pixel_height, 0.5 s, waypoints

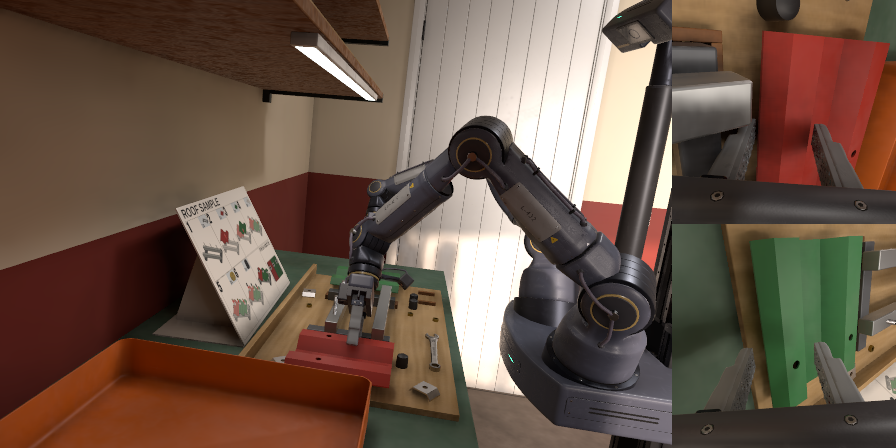R 133 356 1383, -11 78 -62, -12 -63 -77, 50. L 69 396 871, -11 78 -62, -13 -63 -77, 48. Base. Camera 439, 2 19 98, 100 -9 0

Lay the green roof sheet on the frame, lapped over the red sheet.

R369256083 L352342043500500499460 B500500500
